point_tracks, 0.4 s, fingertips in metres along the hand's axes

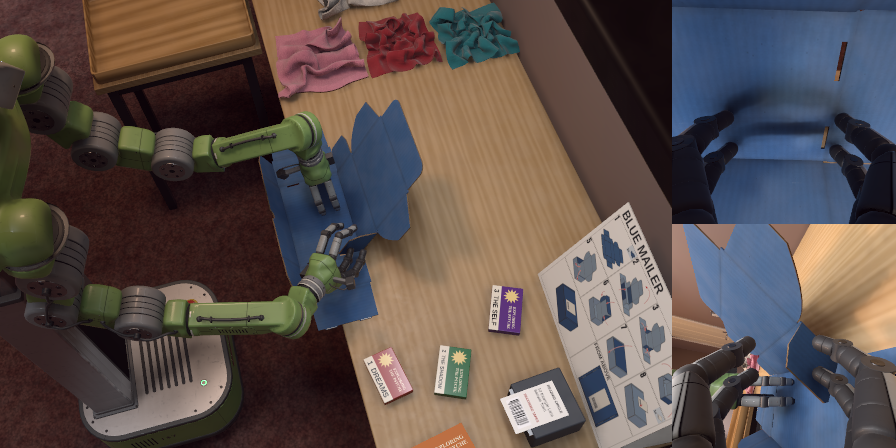R 34 38 1759, 53 -63 57, 31 77 56, 56, tips 19 -35 147, 18 36 146, -18 38 147, -18 -36 146. L -30 -85 1928, 19 47 86, -25 -83 51, 100, tips 19 58 147, 18 -58 147, -18 -58 147, -18 58 147. Base. Camera 2398, -9 -50 -86
0: (321.2, 274.9, 1.691)
1: (344.8, 227.2, 1.738)
2: (354.6, 252.3, 1.781)
3 thumb: (0.019, -0.035, 0.147)
4 index: (0.018, 0.036, 0.146)
5 middle: (-0.018, 0.038, 0.147)
6 ring: (-0.018, -0.036, 0.146)
10: (312.7, 162.8, 1.825)
11: (317.4, 169.8, 1.958)
12: (328.8, 208.4, 1.897)
13 thumb: (0.019, 0.058, 0.147)
14 index: (0.018, -0.058, 0.147)
15 middle: (-0.018, -0.058, 0.147)
16 ring: (-0.018, 0.058, 0.147)
base: (0.000, 0.000, 0.000)

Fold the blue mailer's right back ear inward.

0: (309.1, 255.0, 1.717)
1: (336.4, 212.6, 1.772)
2: (343.9, 239.9, 1.810)
3 thumb: (0.019, -0.036, 0.147)
4 index: (0.018, 0.037, 0.146)
5 middle: (-0.018, 0.034, 0.147)
6 ring: (-0.018, -0.036, 0.147)
10: (312.4, 164.1, 1.829)
11: (317.0, 170.5, 1.963)
12: (328.5, 209.7, 1.902)
13 thumb: (0.018, 0.057, 0.146)
14 index: (0.018, -0.060, 0.147)
